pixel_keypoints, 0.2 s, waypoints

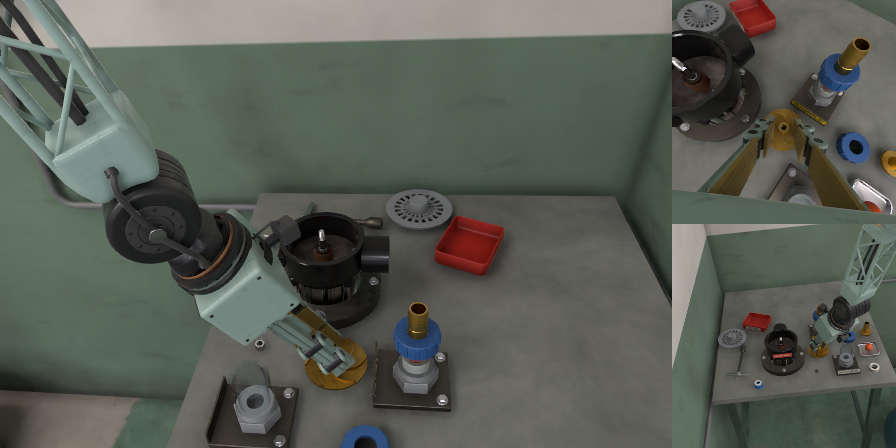R -8 169 744, 50 55 67, 38 55 -74, 35. Camera 1426, -6 -79 -61

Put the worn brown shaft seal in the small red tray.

R444619495486659494500699498
